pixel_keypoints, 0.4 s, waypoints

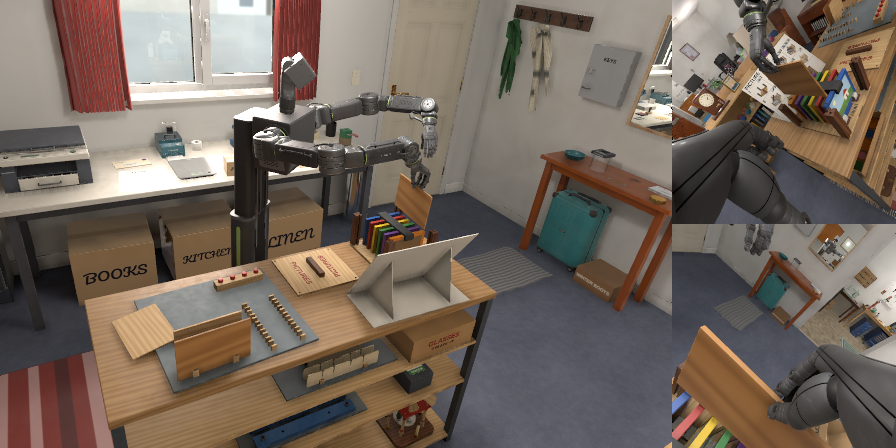R 314 -151 1911, -11 86 50, 86 -17 48, 2, tips 13 31 105, 17 46 106, 3 46 105, -11 45 102, -23 40 92. L 397 -328 2191, -9 87 48, -3 -49 87, 81, tips 13 10 103, 18 -89 104, 3 -90 105, -11 -90 102, -24 -88 86. Base. Camera 1079, 9 -87 -48

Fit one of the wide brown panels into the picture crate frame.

R590399520582441521584440518t500512496i500492498m500499500r501499500l500501500 L591352500584384500589396500 B500500500
